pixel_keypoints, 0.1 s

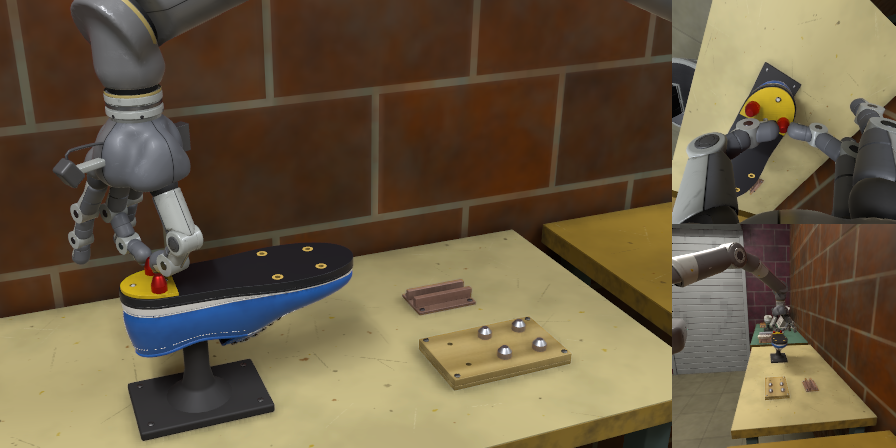R -209 45 995, 1 91 41, -75 -26 61, 9, tips 0 -18 158, 30 95 176, 0 15 160, -30 98 175. Base. Camera 626, -1 -91 -41

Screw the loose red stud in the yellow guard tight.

R305409500328562502304554497t500497500i500502499m500502500r500501500 B500500500
